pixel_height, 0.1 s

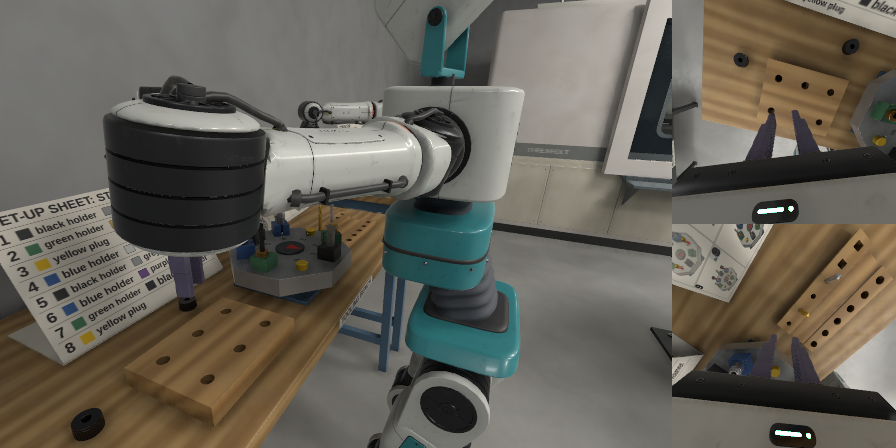R -80 300 1067, -1 100 0, 99 1 15, 28. L -227 280 475, 0 100 0, 2 0 100, 30. Base. Camera 472, 1 35 94, 100 -2 0

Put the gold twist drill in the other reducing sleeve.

R317196155501504499500 L190281193500500500500 B500500500
